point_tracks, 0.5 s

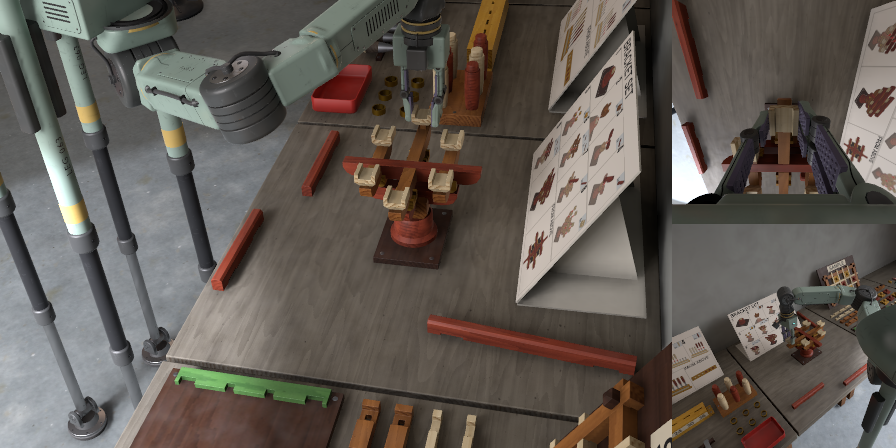R 147 -192 1456, 8 79 61, 96 9 -25, 33. Base. Camera 939, -8 -79 -61
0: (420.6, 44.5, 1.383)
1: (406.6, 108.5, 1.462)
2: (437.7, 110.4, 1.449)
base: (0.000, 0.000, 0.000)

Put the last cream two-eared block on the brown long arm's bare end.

0: (421.4, 51.0, 1.389)
1: (416.9, 115.0, 1.465)
2: (428.8, 115.7, 1.460)
